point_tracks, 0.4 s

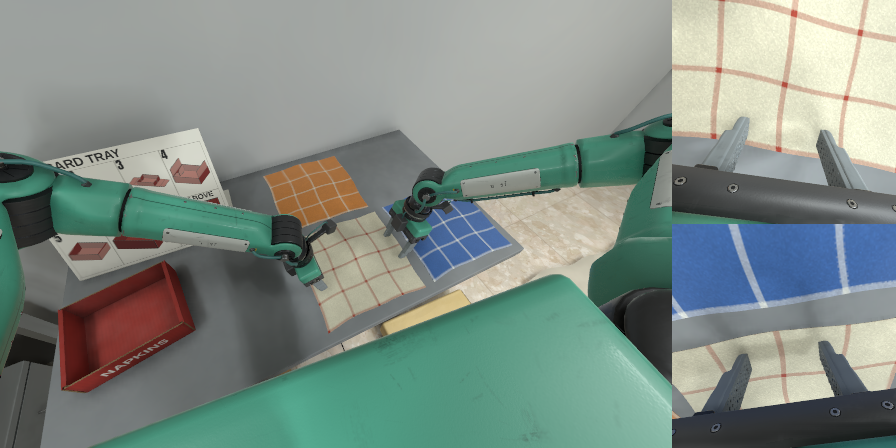R 169 55 756, -23 67 70, 41 72 -55, 69. L -51 130 697, 25 50 83, 41 72 -56, 69. Base. Head -19 53. Camera 1520, 0 -60 -80
0: (412.7, 212.8, 0.672)
1: (386.2, 230.7, 0.781)
2: (402.9, 254.6, 0.732)
10: (299.3, 254.3, 0.597)
11: (322.2, 287.3, 0.672)
12: (309.7, 259.1, 0.721)
base: (0.000, 0.000, 0.000)
head: (-0.330, 0.918)

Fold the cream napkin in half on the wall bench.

0: (412.4, 214.5, 0.675)
1: (386.0, 232.1, 0.784)
2: (402.7, 255.9, 0.735)
10: (299.6, 255.5, 0.601)
11: (322.3, 288.2, 0.675)
12: (309.9, 260.1, 0.725)
head: (-0.333, 0.919)
